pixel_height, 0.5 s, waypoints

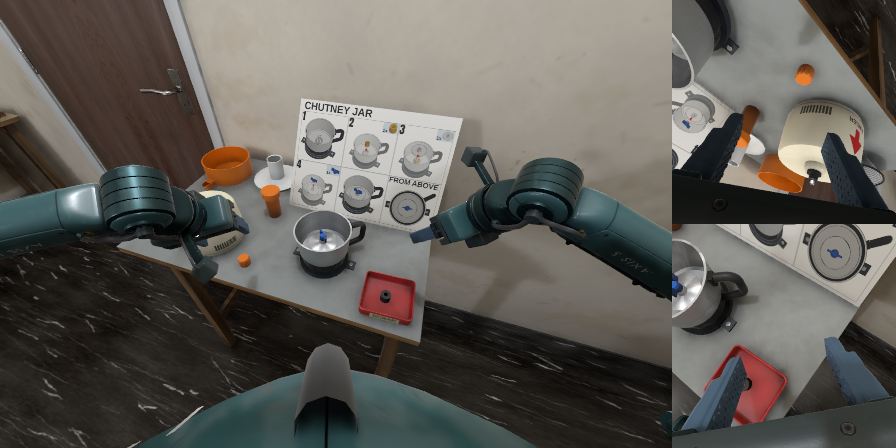R 183 359 353, -27 82 51, 88 -1 48, 70. L -210 360 342, 3 84 55, -96 18 -23, 70. Base. Head -1 44. Camera 530, 0 70 72, 100 0 0

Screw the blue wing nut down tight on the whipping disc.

done
